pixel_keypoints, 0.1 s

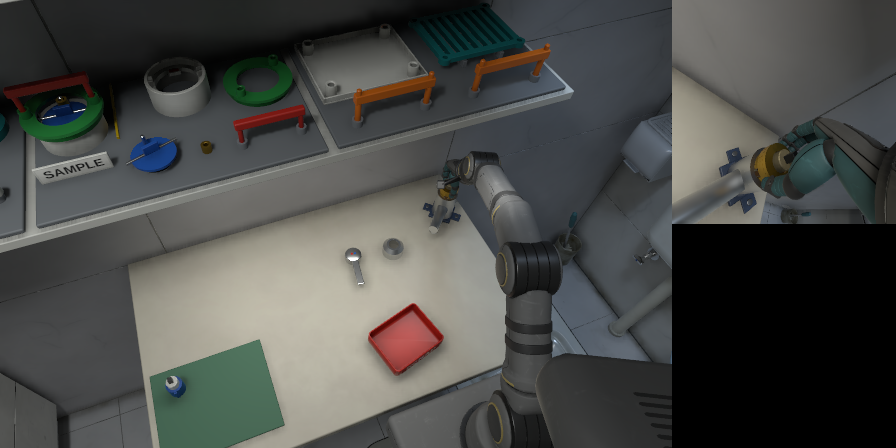R 294 -96 1227, 0 59 81, -5 -81 59, 39, tips 13 13 104, 19 65 105, 3 65 105. Base. Camera 1053, 1 -58 -81

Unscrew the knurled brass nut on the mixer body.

R622395498618451505606436493t502529492i499478494m501488497 B500500500
